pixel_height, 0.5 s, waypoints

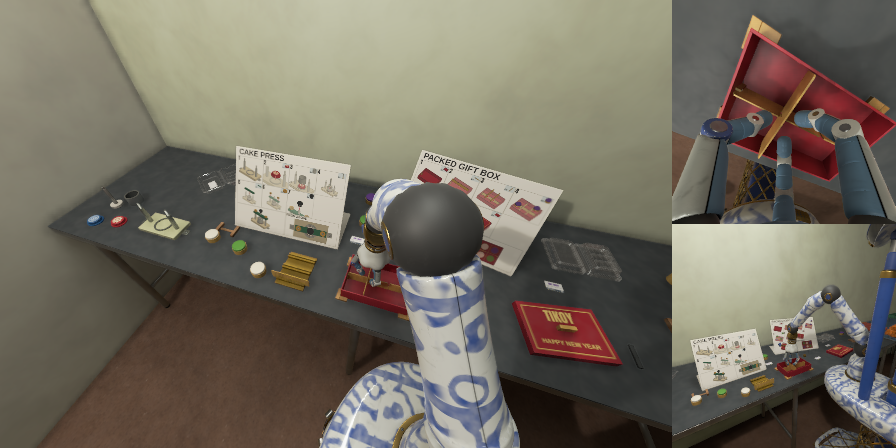R 105 669 414, 0 100 3, 95 1 -31, 29, tips 0 -23 146, 19 11 146, -19 11 146. Base. Camera 733, 0 73 68, 100 0 0

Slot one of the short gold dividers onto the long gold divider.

R370271074500499500506t500497500i503501500m497501500 B500500500
